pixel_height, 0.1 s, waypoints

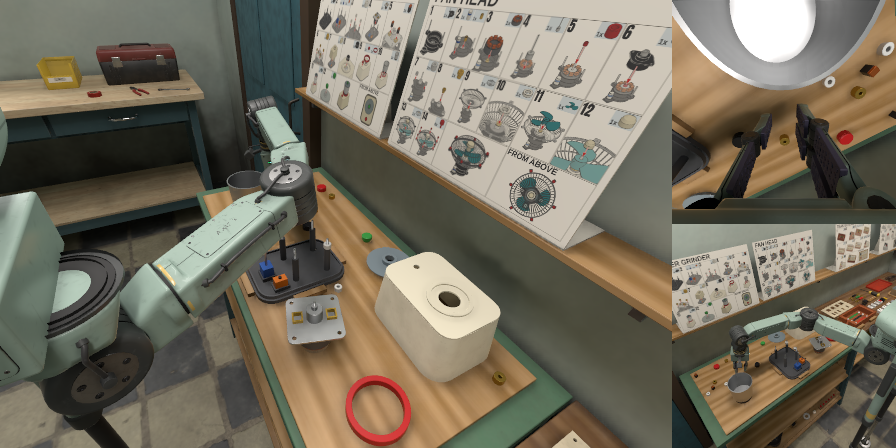R -145 517 901, 14 98 11, 7 -12 99, 31. Base. Camera 615, 2 58 81, 100 -3 0

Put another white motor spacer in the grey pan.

R280185084497452494500 B500500500
